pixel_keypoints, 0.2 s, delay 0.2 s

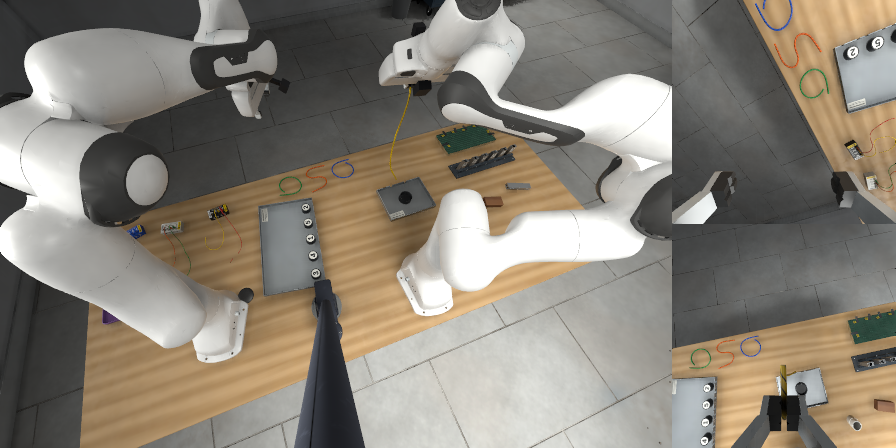R 205 -383 671, -8 -9 99, 99 -11 7, 4. L -235 -387 785, 8 37 92, -17 92 -36, 80. Camera 891, 0 -42 -91

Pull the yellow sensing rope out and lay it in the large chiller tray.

R594251500570290500577289499 L410264500
